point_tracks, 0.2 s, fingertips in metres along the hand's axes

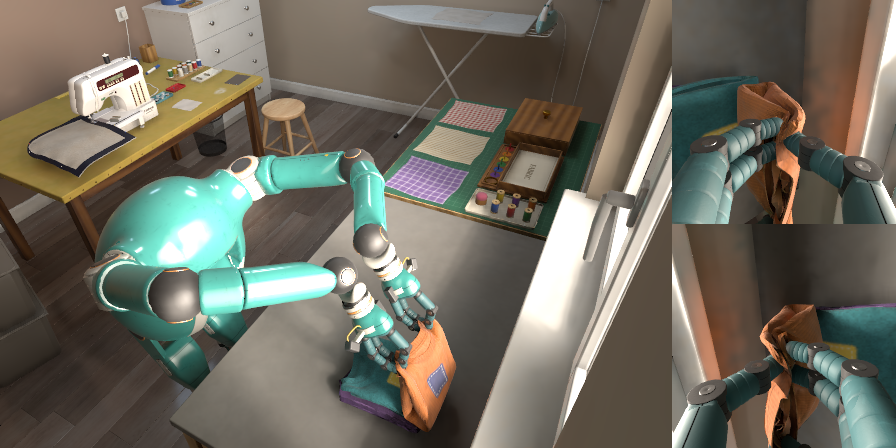R 131 287 1007, 53 80 27, -68 22 70, 0, tips 0 -8 143, 12 9 145, -12 9 145. L 198 222 1079, 54 80 26, 65 -19 -74, 0, tips 0 8 143, 12 -8 145, -12 -7 145. Base. Camera 1066, -5 -78 -62
0: (368.4, 318.6, 0.974)
1: (402.1, 362.0, 1.000)
2: (394.6, 362.1, 1.014)
3 thumb: (0.000, -0.008, 0.143)
4 index: (0.012, 0.009, 0.145)
5 middle: (-0.012, 0.009, 0.145)
10: (396.9, 281.6, 1.047)
11: (427.8, 323.2, 1.071)
12: (420.7, 323.6, 1.086)
13 thumb: (0.000, 0.008, 0.143)
14 index: (0.012, -0.008, 0.145)
15 middle: (-0.012, -0.007, 0.145)
base: (0.000, 0.000, 0.000)

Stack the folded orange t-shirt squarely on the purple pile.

0: (361.4, 321.0, 0.991)
1: (396.4, 363.3, 1.013)
2: (389.3, 363.7, 1.027)
3 thumb: (0.000, 0.008, 0.135)
4 index: (0.012, -0.004, 0.139)
5 middle: (-0.012, -0.003, 0.140)
10: (388.6, 283.8, 1.067)
11: (420.8, 324.3, 1.087)
12: (414.1, 325.0, 1.101)
13 thumb: (0.000, -0.007, 0.135)
14 index: (0.012, 0.005, 0.139)
15 middle: (-0.012, 0.005, 0.139)
